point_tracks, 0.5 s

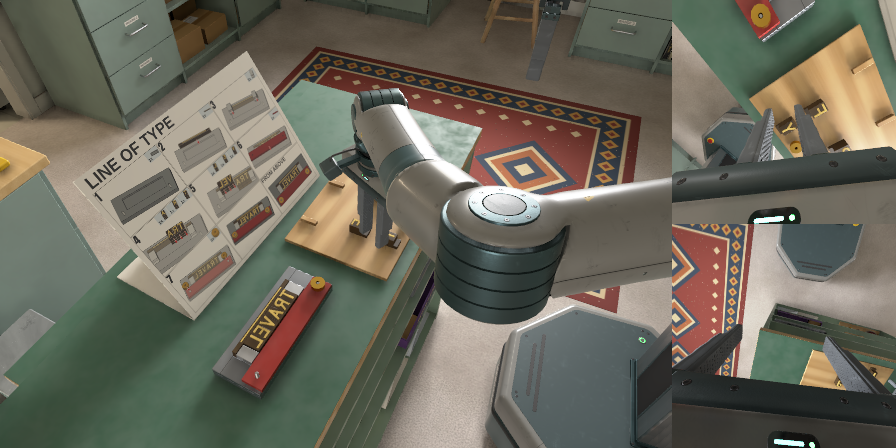R 390 -326 964, 3 67 74, -37 70 -61, 128. L 69 16 911, 2 67 74, -61 -58 54, 33. Camera 1604, -3 -67 -74
0: (555.7, -9.2, 0.875)
1: (541.6, 35.9, 1.009)
2: (532.6, 73.7, 0.919)
10: (375.3, 184.2, 0.821)
11: (363.5, 223.5, 0.925)
12: (382.5, 240.8, 0.896)

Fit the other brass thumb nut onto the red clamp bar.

0: (555.8, -9.1, 0.875)
1: (541.6, 35.9, 1.010)
2: (532.6, 73.7, 0.919)
10: (411.6, 161.9, 0.864)
11: (392.1, 209.3, 0.955)
12: (420.4, 210.4, 0.951)
